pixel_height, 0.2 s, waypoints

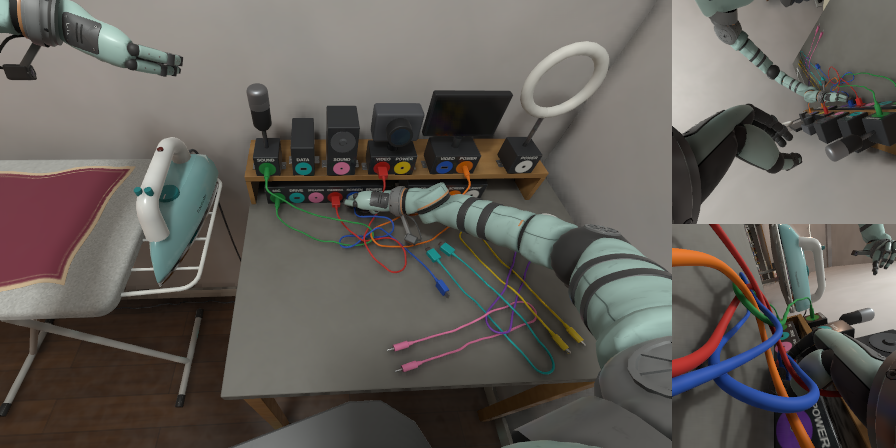R 60 591 518, -39 77 50, -90 -43 -3, 0, tips 16 31 90, 16 45 91, 6 38 53. L -237 227 466, 45 53 72, -85 0 53, 20, tips 13 -23 105, 18 -55 105, 4 -56 105. Base. Head -19 46. Camera 608, 3 79 62, 100 -3 0

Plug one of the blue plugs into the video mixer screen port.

R352204016500500500500t499505499i501494498m500500500 L165061380500500500501t500500500i500500500 B500500500
